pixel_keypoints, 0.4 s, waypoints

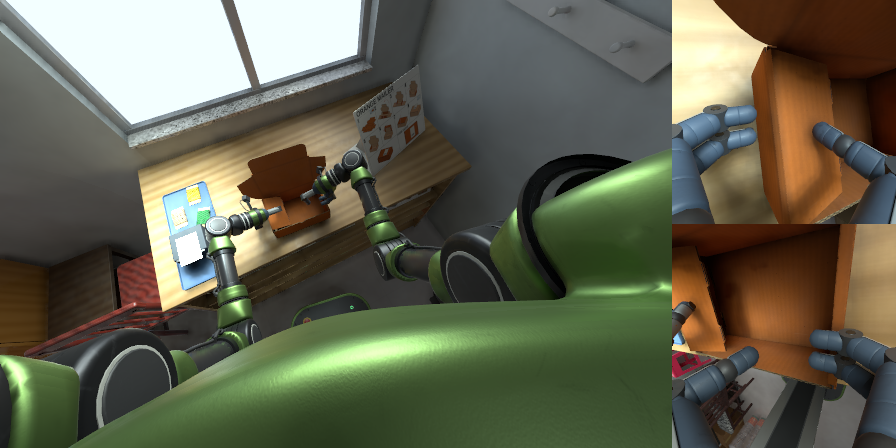R -86 -83 892, -41 48 77, 82 -17 54, 44, tips 0 -31 129, 12 30 130, -12 29 131. L -265 -45 902, 17 -20 96, 92 -31 -23, 49, tips 0 34 130, 12 -32 131, -12 -32 131. Base. Camera 1647, 0 -41 -91

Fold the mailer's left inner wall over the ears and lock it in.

R490443516470472507486468516t500500500i500500500m500516505 L428490525441478531428485514t500497499i500506499m500507499 B500500500
